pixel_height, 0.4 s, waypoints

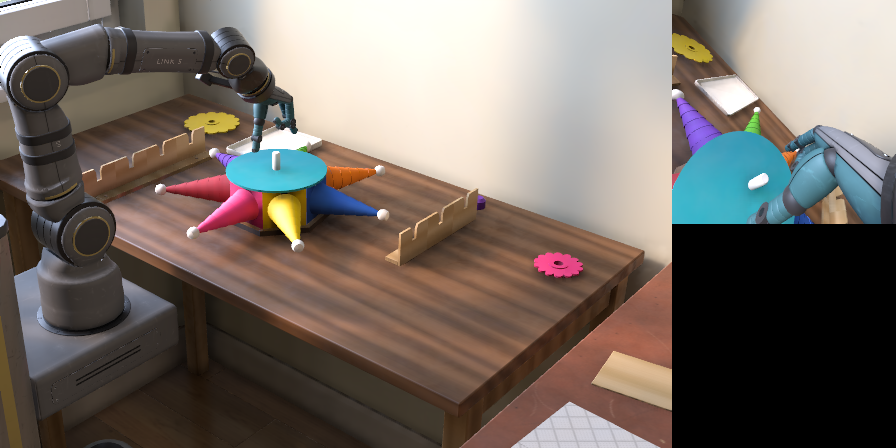R -97 699 1654, 2 100 4, 65 -4 76, 59, tips 12 -10 103, 13 87 105, 5 36 65. Base. Camera 844, 0 46 89, 100 -1 0

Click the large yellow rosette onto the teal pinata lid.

R274136144500500500491t501509500i500493499m501500498
